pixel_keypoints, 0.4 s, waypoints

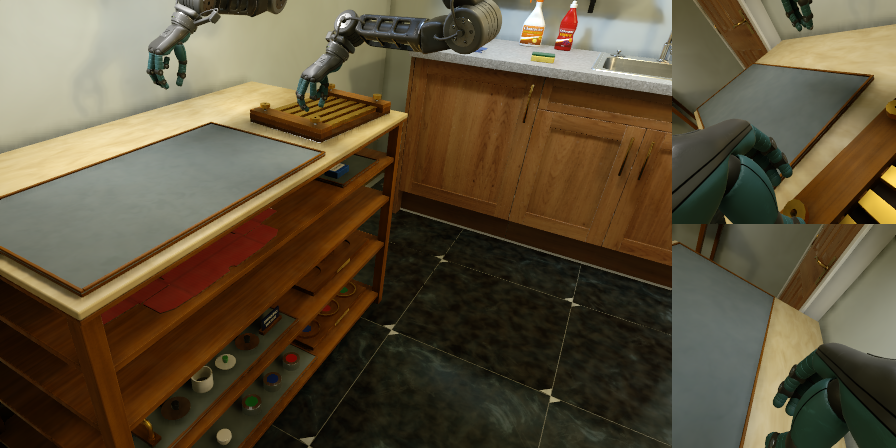R -427 -368 1235, -5 87 50, -71 32 -62, 26, tips 15 27 124, 24 67 125, 6 67 125, -10 40 66. L -64 -332 1322, -8 84 54, 76 -30 58, 42, tips 15 -18 125, 23 -75 125, 6 -75 125, -10 -40 66. Base. Camera 1295, 5 -87 -50

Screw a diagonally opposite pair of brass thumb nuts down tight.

R330214500345286502327289498i500500500m500499500r500500499 L479254500486318502466323498t500500500i500500500m500500500r500500500 B500500406
